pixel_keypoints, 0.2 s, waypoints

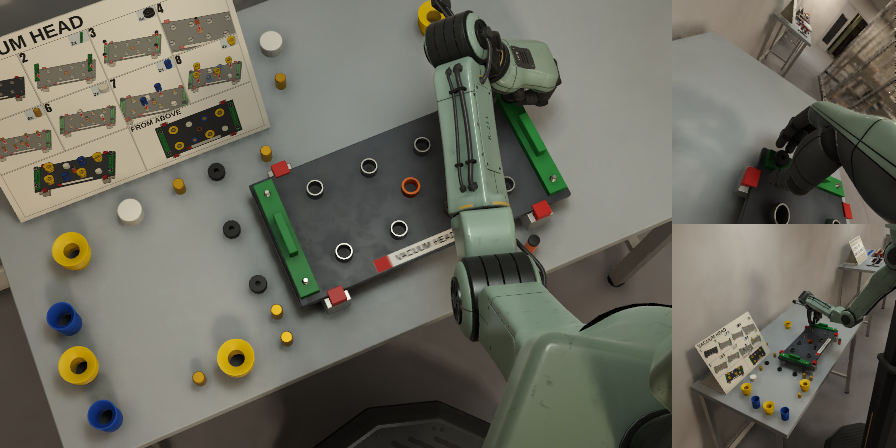R 271 -207 1471, -1 32 95, 97 -22 9, 39, tips 17 25 149, 31 81 150, 8 84 150, -13 48 79. Base. Camera 2245, 1 -33 -94

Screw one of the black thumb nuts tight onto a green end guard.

R687243499653308499691292500t500502500i500501500m500499500r500500500 B500500500
